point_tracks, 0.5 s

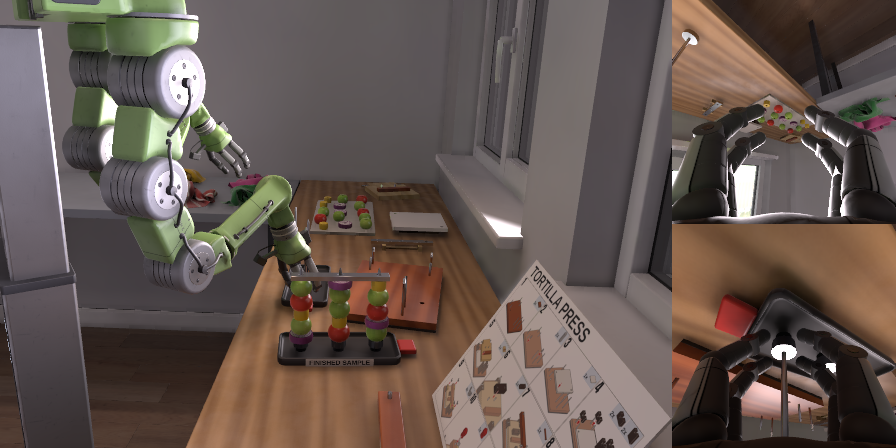R -76 152 1384, 26 86 45, -54 -26 80, 29, tips 18 -22 147, 18 22 147, -18 22 146, -18 -22 147. L -293 -165 1680, 40 63 66, -73 -22 65, 44, tips 18 30 146, 18 -30 147, -18 -30 147, -18 30 147. Base. Camera 585, 2 -96 -29
0: (288.6, 244.2, 1.330)
1: (308.3, 289.8, 1.365)
2: (298.2, 282.7, 1.404)
3: (0.018, -0.022, 0.147)
4: (0.018, 0.022, 0.147)
5: (-0.018, 0.022, 0.146)
6: (-0.018, -0.022, 0.147)
10: (211.9, 136.1, 1.601)
11: (227.6, 164.7, 1.701)
12: (241.0, 168.2, 1.659)
13: (0.018, 0.030, 0.146)
14: (0.018, -0.030, 0.147)
15: (-0.018, -0.030, 0.147)
16: (-0.018, 0.030, 0.147)
base: (0.000, 0.000, 0.000)

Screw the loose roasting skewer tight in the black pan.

0: (304.4, 247.5, 1.312)
1: (315.3, 286.7, 1.383)
2: (294.9, 286.1, 1.384)
3: (0.018, -0.023, 0.147)
4: (0.018, 0.023, 0.147)
5: (-0.018, 0.022, 0.147)
6: (-0.018, -0.023, 0.146)
10: (212.2, 136.3, 1.601)
11: (227.8, 164.8, 1.701)
12: (241.2, 168.3, 1.660)
13: (0.019, 0.030, 0.146)
15: (-0.018, -0.030, 0.146)
16: (-0.018, 0.031, 0.146)
